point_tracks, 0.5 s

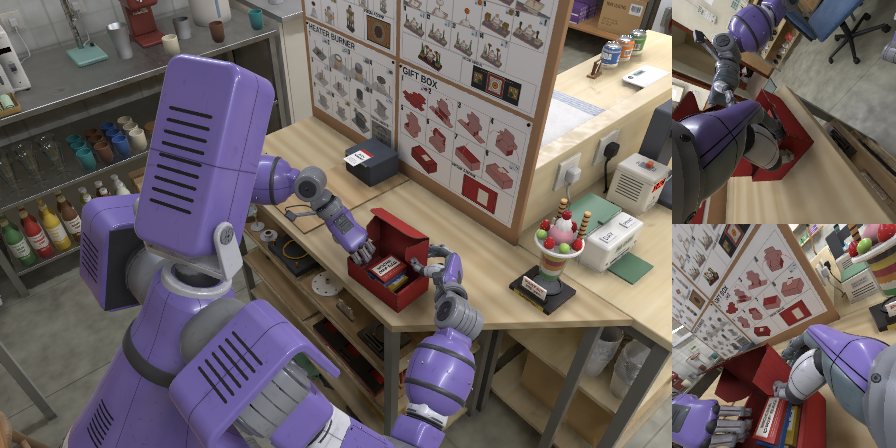R 189 76 1178, -60 -21 77, 76 -46 46, 25, tips 16 30 122, 23 70 124, 6 70 123, -10 40 64. L 53 81 1284, 32 55 77, -57 -54 62, 0, tips 16 -40 124, 22 -56 125, 5 -55 124, -13 -53 121. Base. Camera 1800, -6 -75 -66
0: (461.4, 272.2, 1.086)
1: (412.4, 261.8, 1.168)
2: (426.2, 251.9, 1.189)
3: (0.016, 0.030, 0.122)
4: (0.023, 0.070, 0.124)
5: (0.006, 0.070, 0.123)
6: (-0.010, 0.040, 0.064)
10: (341.4, 229.7, 1.191)
11: (354.4, 253.8, 1.290)
12: (359.3, 258.5, 1.278)
13: (0.016, -0.040, 0.124)
14: (0.022, -0.056, 0.125)
15: (0.005, -0.055, 0.124)
16: (-0.013, -0.053, 0.121)
base: (0.000, 0.000, 0.000)

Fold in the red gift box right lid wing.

0: (455.8, 267.9, 1.094)
1: (411.5, 255.1, 1.183)
2: (417.6, 250.8, 1.192)
3: (0.017, 0.058, 0.112)
4: (0.021, 0.049, 0.119)
5: (0.005, 0.048, 0.117)
6: (-0.010, 0.041, 0.058)
10: (342.2, 232.0, 1.198)
11: (354.6, 256.0, 1.297)
12: (359.5, 260.7, 1.284)
13: (0.021, -0.077, 0.102)
14: (0.019, -0.033, 0.114)
15: (0.005, -0.044, 0.119)
16: (-0.012, -0.047, 0.119)
